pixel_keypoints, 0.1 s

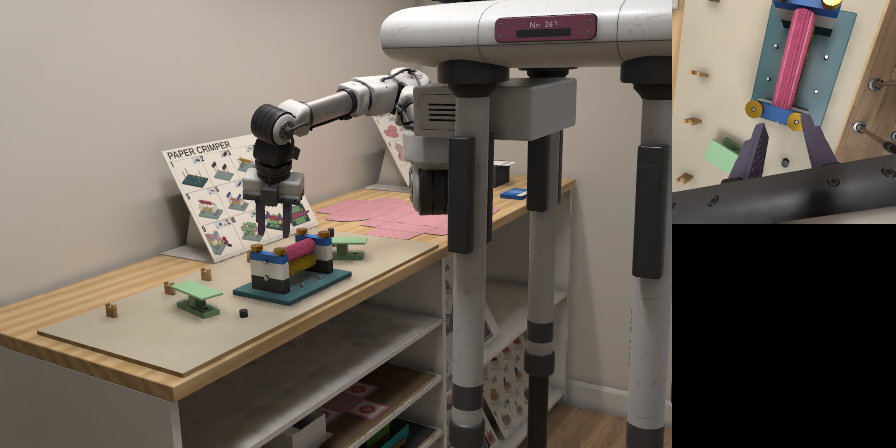R -122 10 1543, -4 86 52, 99 11 -11, 38. Base. Camera 1381, -4 -97 -23

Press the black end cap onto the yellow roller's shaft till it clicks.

R420445458408515472438517475 B500500500
